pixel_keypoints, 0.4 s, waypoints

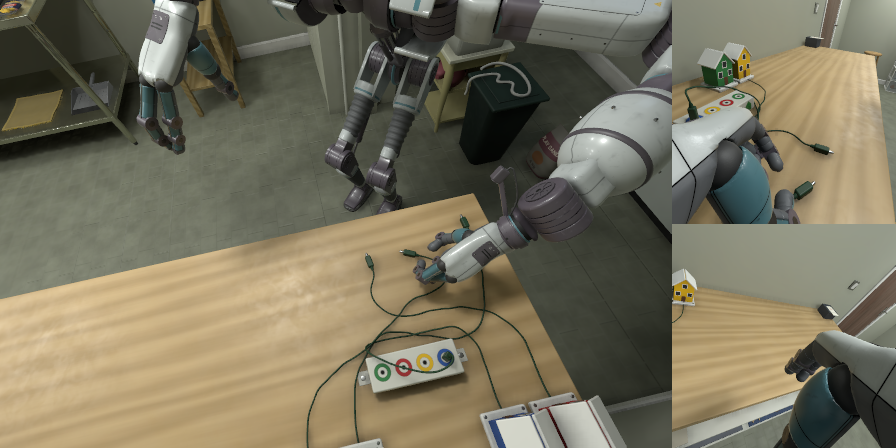R -234 -189 558, 9 49 87, -55 75 -37, 119, tips 21 -14 152, 30 130 154, 6 130 155. L 194 71 688, -40 11 91, 59 -73 35, 14, tips 24 -34 133, 26 -83 135, 9 -55 94. Base. Camera 1540, -9 -49 -87

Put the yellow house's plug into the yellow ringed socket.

R330241499394304500338377499t500500500 L639521524594527511591552503t500500500i500499500m500500500 B500500500
